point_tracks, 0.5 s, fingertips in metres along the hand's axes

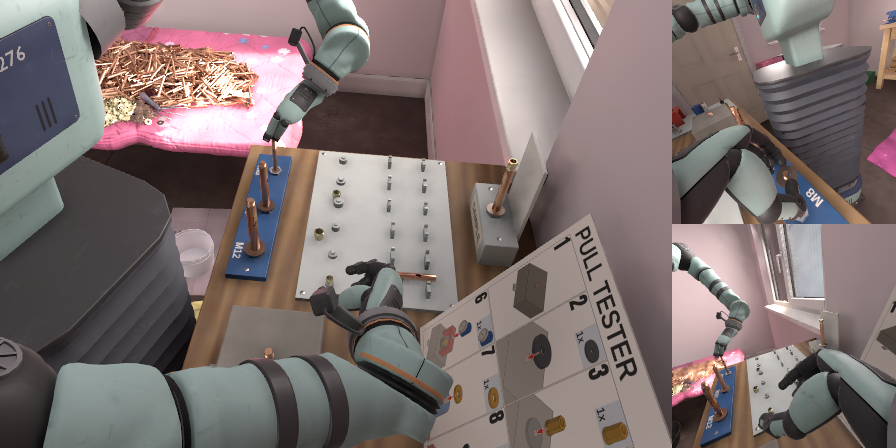R 5 67 617, -61 -4 79, 70 -50 52, 21, tips 13 16 104, 13 62 106, 5 37 62. L -114 -159 941, -51 47 73, 33 -67 66, 11, tips 14 -22 91, 15 -53 92, 5 -37 57. Base. Camera 668, 4 -69 -72
0: (414.5, 296.0, 0.522)
1: (326.3, 290.5, 0.606)
2: (351.2, 270.9, 0.628)
3 thumb: (0.013, 0.016, 0.104)
4 index: (0.013, 0.062, 0.106)
5 middle: (0.005, 0.037, 0.062)
10: (301.7, 89.0, 0.854)
11: (273.9, 128.2, 0.951)
12: (266.8, 137.9, 0.931)
13 thumb: (0.014, -0.022, 0.091)
14 index: (0.015, -0.053, 0.092)
15 middle: (0.005, -0.037, 0.057)
base: (0.000, 0.000, 0.000)

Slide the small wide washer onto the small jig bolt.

0: (414.7, 296.1, 0.522)
1: (326.6, 290.6, 0.606)
2: (351.3, 271.0, 0.628)
3 thumb: (0.013, 0.017, 0.104)
4 index: (0.013, 0.062, 0.105)
5 middle: (0.005, 0.037, 0.063)
10: (300.6, 103.9, 0.869)
11: (274.1, 139.9, 0.967)
12: (267.9, 149.1, 0.950)
13 thumb: (0.014, -0.024, 0.090)
14 index: (0.016, -0.049, 0.090)
15 middle: (0.005, -0.037, 0.056)
